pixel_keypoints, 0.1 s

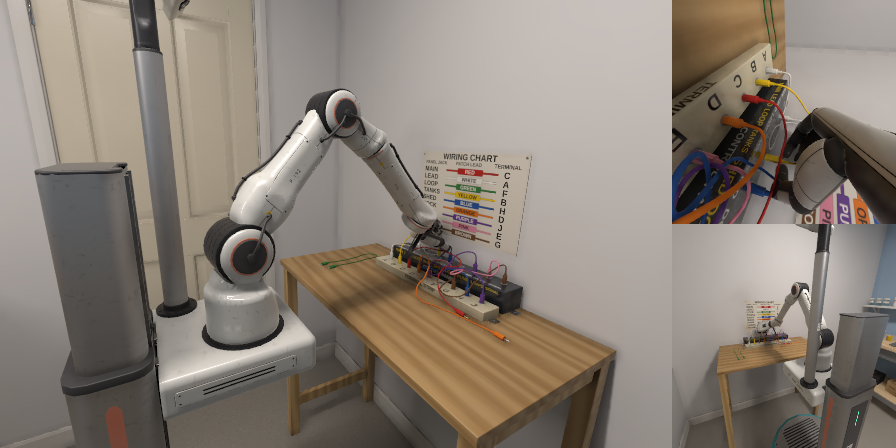R 390 84 1190, 78 47 41, -34 -24 91, 3, tips 25 48 155, 25 85 157, 9 62 105, -14 57 94, -31 55 85. Base. Camera 472, 1 -97 -24

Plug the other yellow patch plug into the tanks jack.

R583510500607534496601530504t499500500i500499500m500500500r500500500l500500500 B500500500
